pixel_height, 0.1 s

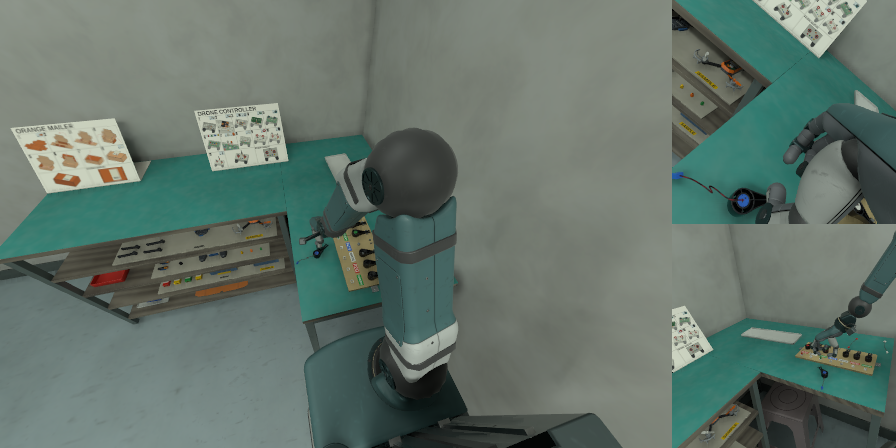R -72 652 488, -10 99 -3, -28 0 96, 14, tips 18 26 106, 17 68 108, 6 44 74. Base. Head -14 49. Camera 746, 0 75 66, 100 0 0

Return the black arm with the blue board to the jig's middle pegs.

R315239095500500500521t500481516i497522516m500499499 B500500500
